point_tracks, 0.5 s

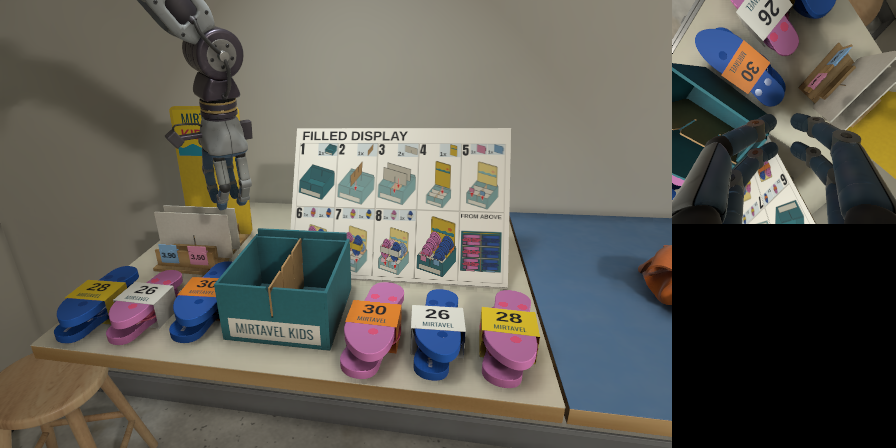R -196 -50 855, -2 87 49, -52 -43 74, 15, tips 18 -15 146, 18 15 147, -18 15 147, -18 -15 147. Base. Camera 475, -4 -91 -41
0: (220.5, 132.0, 0.796)
1: (230.8, 199.3, 0.842)
2: (224.1, 192.0, 0.868)
3: (0.018, -0.015, 0.146)
4: (0.018, 0.015, 0.147)
5: (-0.018, 0.015, 0.147)
6: (-0.018, -0.015, 0.147)
base: (0.000, 0.000, 0.000)

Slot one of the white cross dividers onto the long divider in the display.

0: (192.1, 127.6, 0.848)
1: (202.7, 191.3, 0.895)
2: (204.1, 183.4, 0.924)
